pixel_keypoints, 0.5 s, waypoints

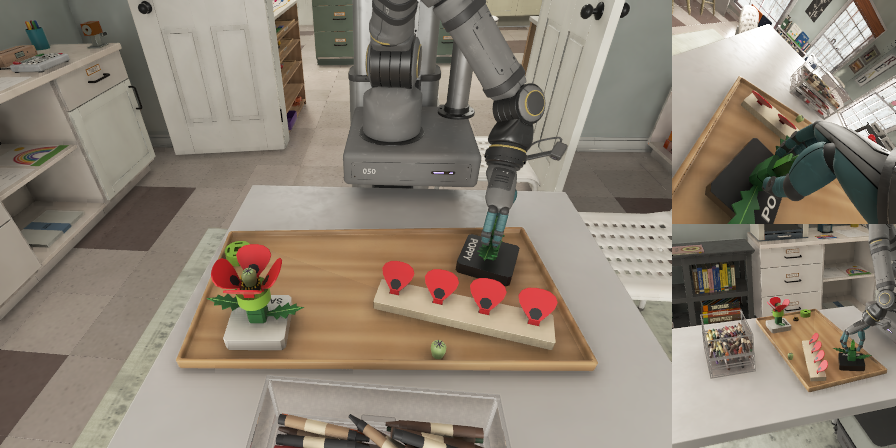R 275 17 698, 6 82 57, -48 53 -70, 28, tips 13 18 105, 18 59 106, 3 59 105. Base. Camera 518, -5 -80 -59

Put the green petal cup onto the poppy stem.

R650372456650456475624491445t500479500i500522500m500522500 B500500500
